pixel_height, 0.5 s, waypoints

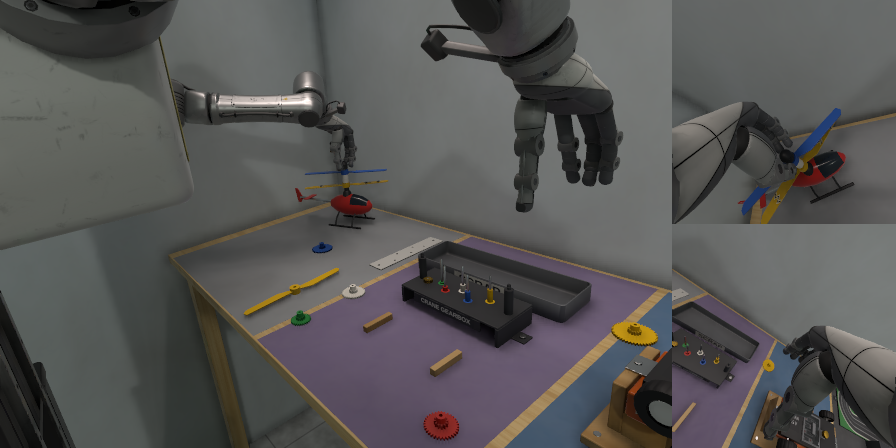R 226 151 464, 0 100 0, 83 0 56, 104, tips 9 -10 133, 25 112 135, 7 113 135, -11 113 131. L -7 249 1168, -2 100 0, -50 -1 -87, 25, tips 15 -30 134, 26 -71 135, 7 -71 135, -11 -43 71. Base. Camera 424, -4 34 94, 99 12 0

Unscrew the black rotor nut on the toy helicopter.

R551185273500500500500 L343162177500564497501t500501500i500500500m500500500r500499500 B500500500
